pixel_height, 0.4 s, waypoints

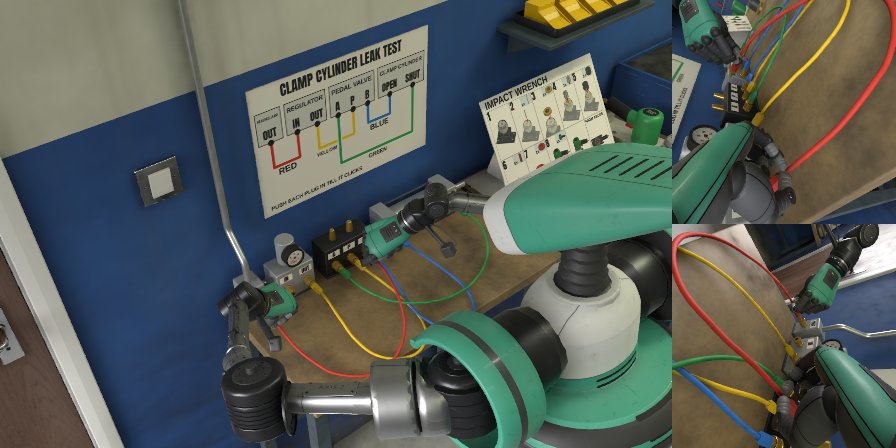R 25 1054 1186, -23 88 42, -88 -1 -47, 0, tips 18 38 107, 19 54 109, 7 45 62, -10 44 56, -22 42 51. L -198 1106 1053, -25 92 31, -78 0 -63, 0, tips 18 -39 107, 19 -53 109, 6 -45 63, -10 -43 55, -22 -42 50. Base. Camera 1139, -4 62 78, 100 6 0

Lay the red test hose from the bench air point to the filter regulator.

R374260085t502514492i503486491m500500500r500500499l500500499 L271321035500500500500t504475480i506524479m500500500r499500500l500500500 B500500500
